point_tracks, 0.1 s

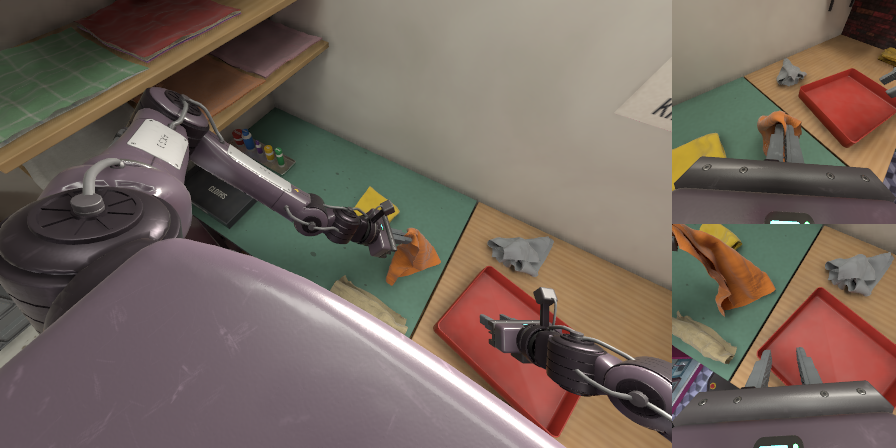R 359 218 611, 1 4 100, 100 -1 -1, 35. L 183 38 710, 82 17 55, 16 85 -50, 2. Base. Head 35 59. Camera 834, 0 -51 -86
0: (532.0, 339.7, 0.491)
1: (481.5, 319.2, 0.611)
2: (505.8, 319.1, 0.611)
10: (370.2, 230.5, 0.645)
11: (405.5, 241.2, 0.705)
12: (403.2, 233.8, 0.716)
base: (0.000, 0.000, 0.000)
head: (0.608, 1.037)

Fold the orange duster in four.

0: (526.2, 333.3, 0.496)
1: (477.4, 315.5, 0.616)
2: (501.6, 315.6, 0.616)
10: (362.5, 230.3, 0.664)
11: (396.8, 241.6, 0.726)
12: (394.6, 234.1, 0.737)
